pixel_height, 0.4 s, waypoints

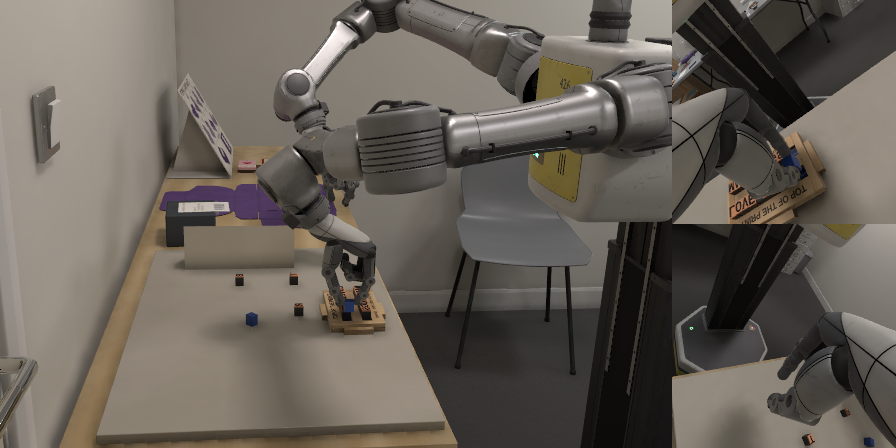R 17 419 1485, 0 100 0, 78 0 -62, 9, tips 16 33 134, 17 69 136, 7 48 80, -11 44 71. L 37 505 1172, 0 100 0, -99 0 -11, 4, tips 16 -36 134, 17 -65 135, 7 -47 74, -11 -45 65. Base. Camera 577, 1 31 95, 100 -3 0

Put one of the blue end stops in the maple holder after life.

R337196158t500500500i499499500m500500500r500500500 L347302061500499500496t500497499i500503499m500500500r500500500 B500500500
